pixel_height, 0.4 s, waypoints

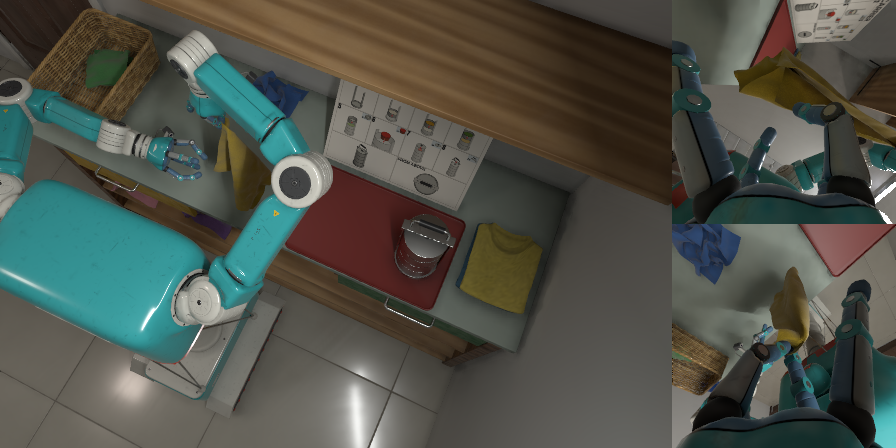R -255 949 587, 1 100 0, -41 1 -91, 0, tips 0 1 122, 83 0 119, 0 7 128, -76 0 122. L -350 1143 577, 93 31 -21, 30 -29 91, 30, tips 0 22 123, 96 0 108, 0 -22 123, -90 0 114. Base. Camera 1330, 0 94 34, 100 0 0

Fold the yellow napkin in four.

R220120382500501500501t500524479i502500498m500452457r500500500 L201166185t500501501i500500500m500499500r498500498 B500500500
